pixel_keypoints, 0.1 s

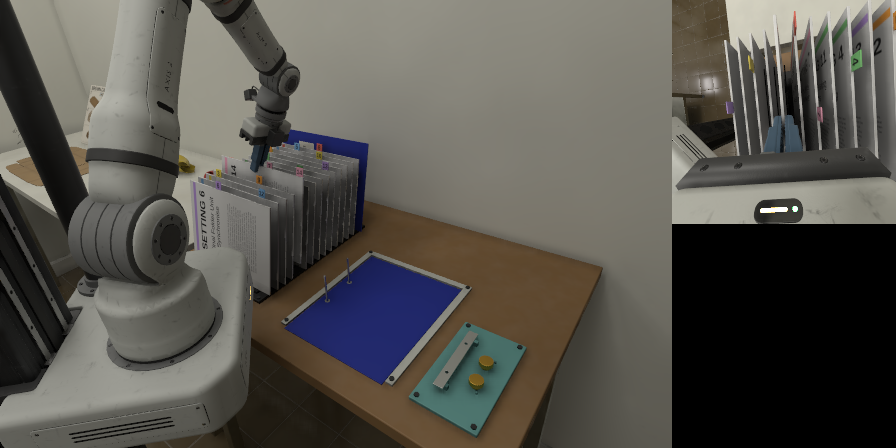R -192 -141 1032, -32 79 52, 64 -22 73, 3. Base. Camera 609, -8 -87 -49

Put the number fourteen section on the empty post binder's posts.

R443321462428392467432392462 B500500500
